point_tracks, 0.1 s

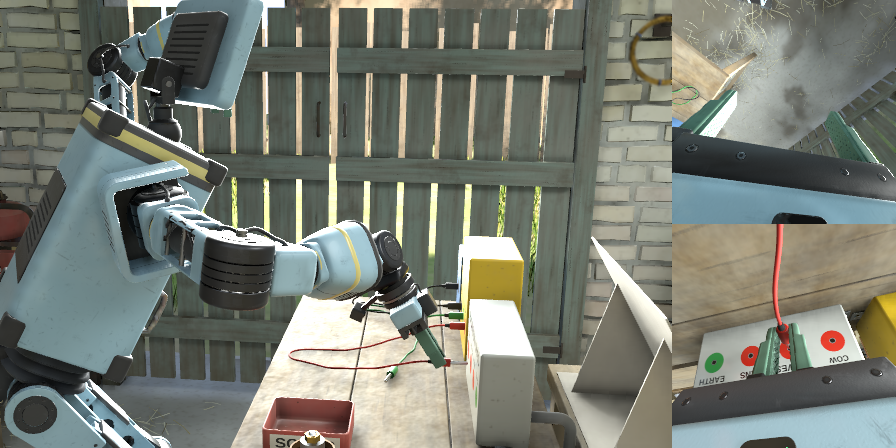R 174 229 1290, 52 84 14, 10 -23 97, 13. L -289 -286 1890, -1 97 23, -40 -21 89, 110. Base. Camera 588, 1 -97 -23
0: (401.2, 298.4, 1.273)
1: (436.9, 360.2, 1.274)
2: (436.4, 352.6, 1.306)
10: (218.7, 60.5, 1.863)
11: (213.3, 107.4, 1.948)
12: (227.0, 111.4, 1.832)
base: (0.000, 0.000, 0.000)

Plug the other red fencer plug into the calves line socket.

0: (408.5, 298.8, 1.272)
1: (444.2, 359.2, 1.279)
2: (443.7, 354.5, 1.299)
10: (218.8, 60.5, 1.863)
11: (213.3, 107.4, 1.948)
12: (227.0, 111.5, 1.833)
